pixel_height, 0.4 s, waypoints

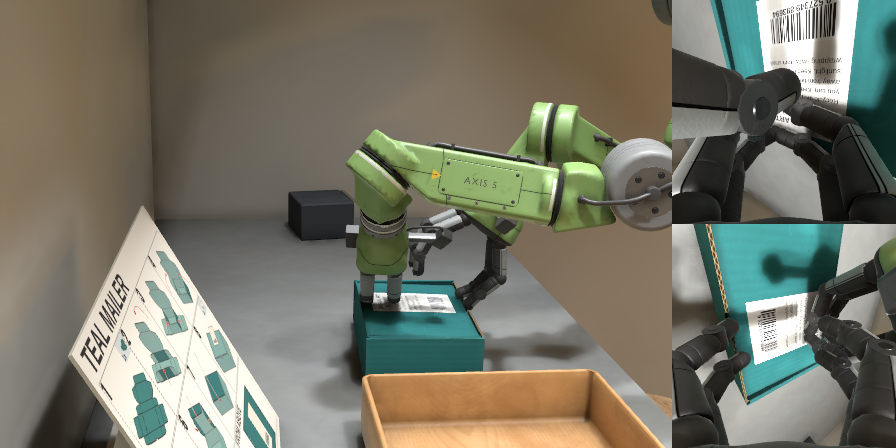R 154 412 1256, -57 82 -3, -82 -57 -5, 71, tips 19 -48 145, 18 39 146, -18 39 146, -18 -43 146. L 72 437 1267, 3 83 56, -7 56 -82, 0, tips 19 0 143, 18 -8 147, -18 -9 148, -18 -1 142. Base. Camera 517, 0 26 97, 100 -2 0

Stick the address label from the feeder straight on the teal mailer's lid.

R441277107500500500489t500510501i500494499m500494500r500510500 L381297072500500499500t499492495i500525486m500526486r500489493 B500500500
